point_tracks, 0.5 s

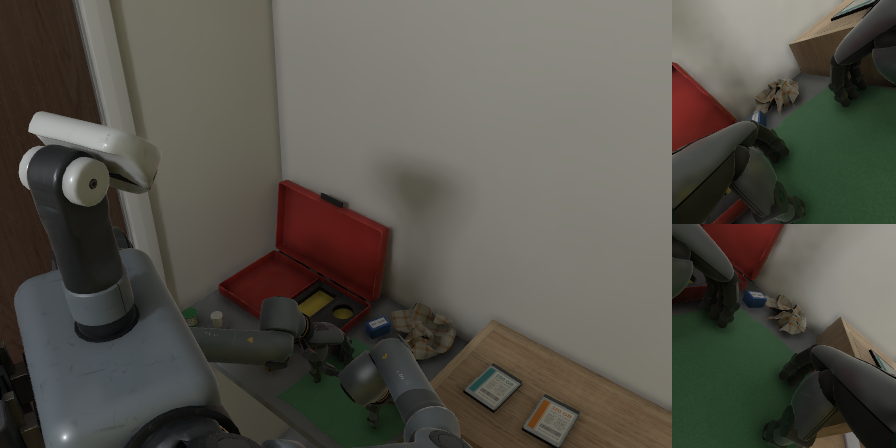R 103 378 1279, -1 82 57, 66 -43 62, 60, tips 17 9 124, 27 85 125, 6 85 125, -16 85 121. L -11 313 1373, 5 85 53, -76 37 -53, 60, tips 17 -9 124, 27 -85 125, 6 -85 125, -16 -85 121. Base. Camera 1855, 0 -82 -57
0: (389.1, 368.4, 1.210)
1: (373.6, 421.2, 1.255)
2: (397.6, 397.1, 1.304)
3: (0.017, 0.009, 0.124)
4: (0.027, 0.085, 0.125)
5: (0.006, 0.085, 0.125)
6: (-0.016, 0.085, 0.121)
10: (326.8, 324.5, 1.310)
11: (315.7, 375.7, 1.352)
12: (343.7, 357.6, 1.394)
13: (0.017, -0.009, 0.124)
14: (0.027, -0.085, 0.125)
15: (0.006, -0.085, 0.125)
16: (-0.016, -0.085, 0.121)
base: (0.000, 0.000, 0.000)

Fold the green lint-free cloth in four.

0: (388.7, 369.7, 1.212)
1: (374.5, 421.1, 1.258)
2: (396.1, 399.4, 1.303)
3: (0.017, 0.013, 0.124)
4: (0.027, 0.081, 0.125)
5: (0.006, 0.080, 0.124)
6: (-0.016, 0.080, 0.121)
10: (326.7, 325.6, 1.311)
11: (317.0, 375.8, 1.356)
12: (342.1, 359.5, 1.394)
13: (0.017, -0.013, 0.124)
14: (0.027, -0.081, 0.125)
15: (0.006, -0.080, 0.124)
16: (-0.016, -0.080, 0.121)
